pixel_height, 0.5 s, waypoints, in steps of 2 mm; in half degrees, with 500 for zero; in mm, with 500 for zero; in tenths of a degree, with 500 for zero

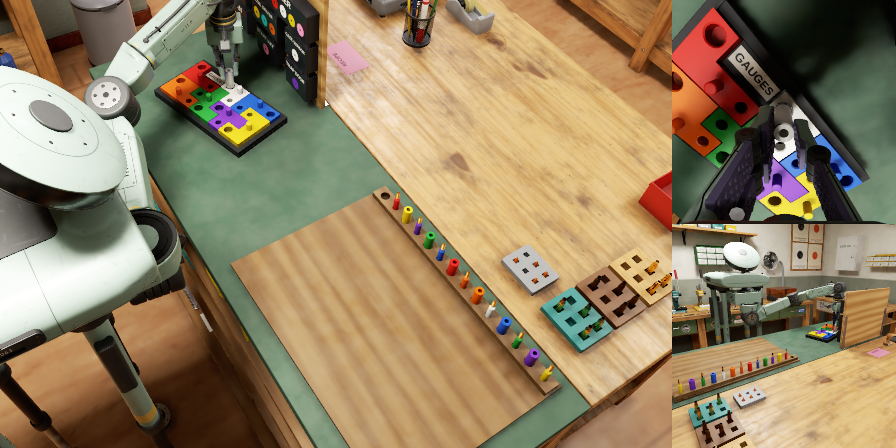R -221 1092 1273, 0 100 0, 99 0 14, 18. Base. Camera 2079, 3 81 59, 100 -4 0

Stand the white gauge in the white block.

R228073486500500500493 B500500500
